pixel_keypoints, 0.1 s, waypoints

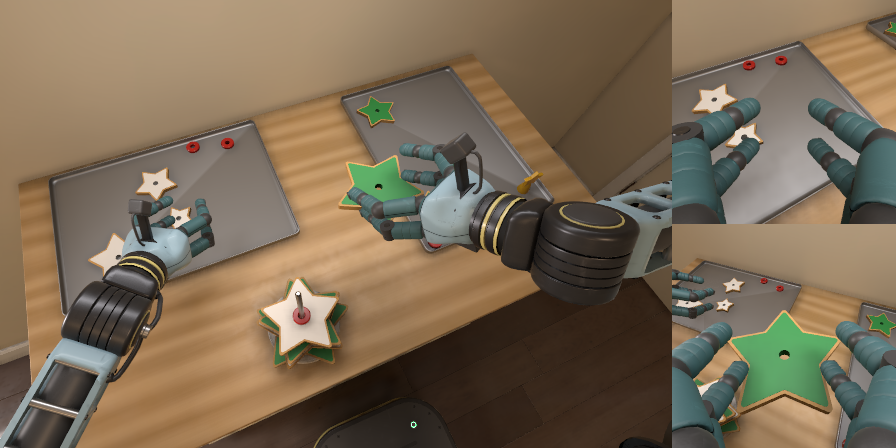R 65 -50 468, -63 -33 70, 70 -62 34, 78, tips 19 -47 131, 19 47 132, -19 39 134, -19 -39 134. L -242 -16 598, 4 -55 84, 100 8 0, 35, tips 19 26 131, 19 -26 131, -19 -29 131, -19 28 131. Base. Camera 668, 4 -45 -89

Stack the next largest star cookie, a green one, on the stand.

R639492507521519470557425492t500500500i500500500m500487499r500512499 L316554500368486500331481500t500500500i500500500m500500500r500500500 B500500500
